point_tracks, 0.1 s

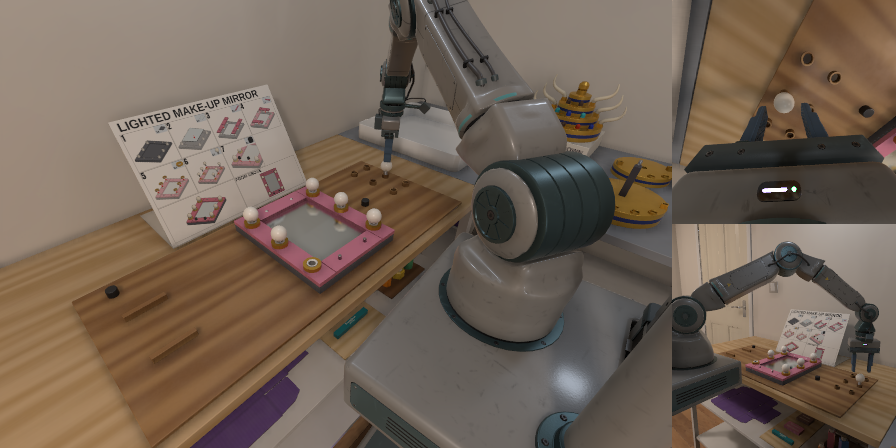R 153 -208 1045, -1 80 59, -15 59 -80, 48. Base. Camera 534, 0 -81 -59
0: (390.8, 112.6, 0.973)
1: (387.1, 147.9, 1.072)
2: (386.3, 157.8, 1.017)
base: (0.000, 0.000, 0.000)

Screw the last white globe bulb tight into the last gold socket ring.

0: (390.7, 112.7, 0.974)
1: (387.0, 148.0, 1.072)
2: (386.2, 157.9, 1.018)
